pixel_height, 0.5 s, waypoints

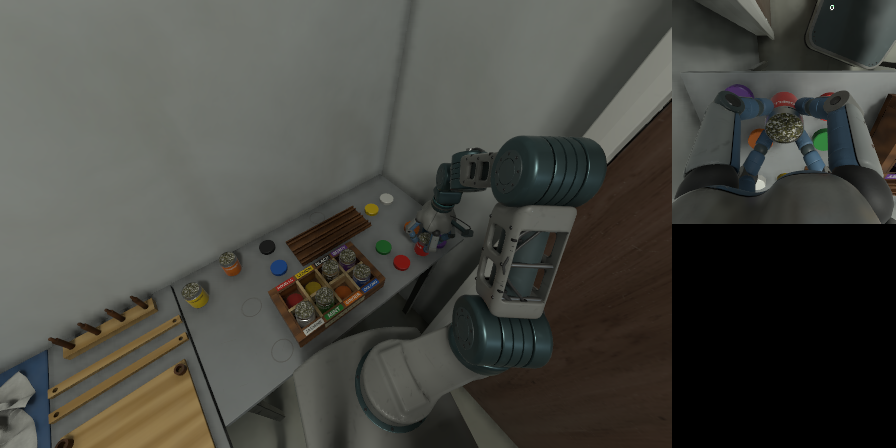R 292 681 498, 0 100 0, -99 0 15, 45, tips 0 -32 157, 33 0 157, 0 33 157, -32 0 157. Base. Camera 757, 0 77 64, 100 0 0

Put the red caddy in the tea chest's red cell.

R412232147500500500485t500514494i476500489m500476489r524500489 B500500500
